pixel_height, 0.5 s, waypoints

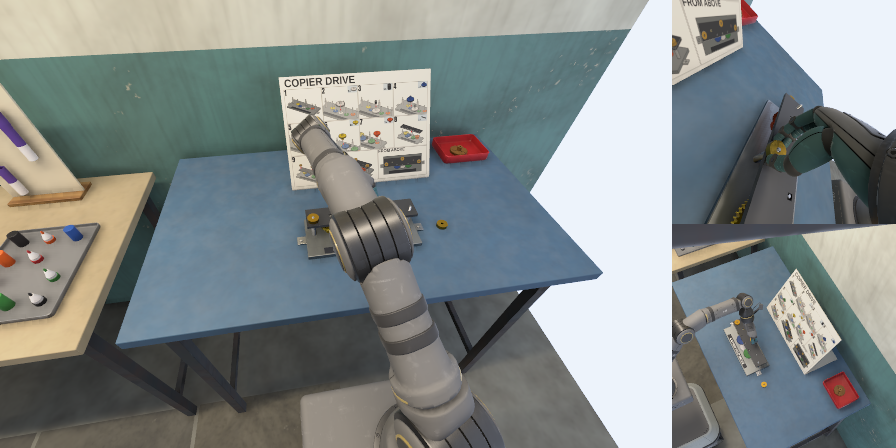R 58 499 543, 0 100 1, 100 0 -6, 19, tips 14 24 104, 20 54 105, 6 56 105. Base. Head -9 47. Camera 573, 0 73 69, 100 0 0

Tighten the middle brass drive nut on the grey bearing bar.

R359199083500496501508t500495500i500504500m500505500 B500500500
